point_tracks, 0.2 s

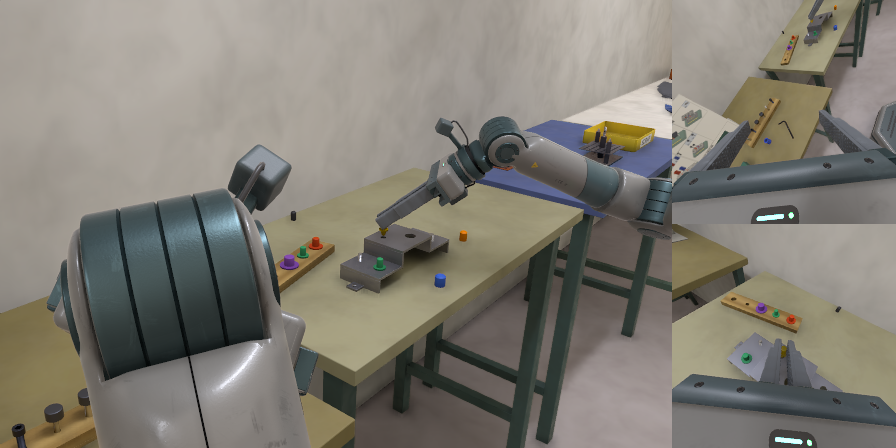R 93 -9 1206, -77 52 38, 20 -37 91, 10. L -113 99 499, -19 28 94, 94 34 8, 128. Base. Camera 544, 2 -93 -38
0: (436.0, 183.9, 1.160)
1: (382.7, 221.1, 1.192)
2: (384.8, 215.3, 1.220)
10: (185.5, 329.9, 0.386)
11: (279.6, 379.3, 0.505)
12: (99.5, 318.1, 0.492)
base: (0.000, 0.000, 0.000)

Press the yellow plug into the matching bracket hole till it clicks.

0: (435.4, 189.1, 1.164)
1: (382.7, 225.0, 1.200)
2: (384.1, 221.1, 1.219)
10: (185.5, 330.0, 0.386)
11: (279.6, 379.2, 0.505)
12: (99.5, 318.0, 0.492)
base: (0.000, 0.000, 0.001)
